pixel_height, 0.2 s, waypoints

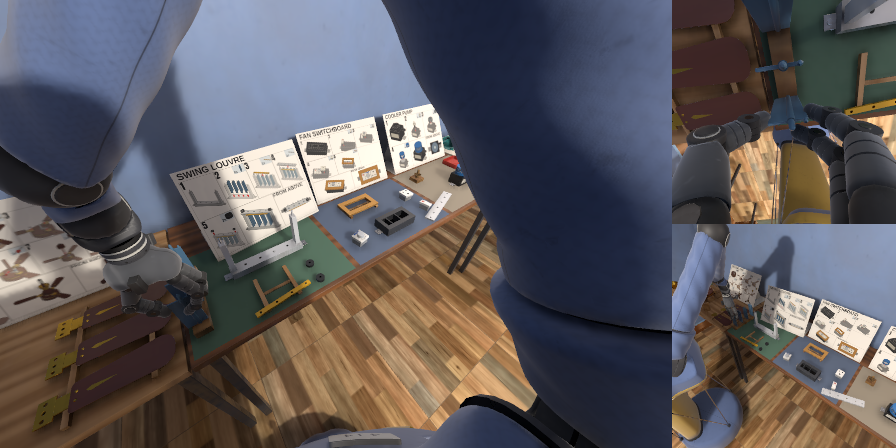R -349 465 254, 0 100 -1, 93 0 37, 33, tips 0 -28 175, 15 35 178, -15 20 175. Base. Camera 589, 0 66 75, 100 0 0

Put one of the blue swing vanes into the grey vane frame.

R178305124500500500484t500511497i500484497m500499500 B500500500
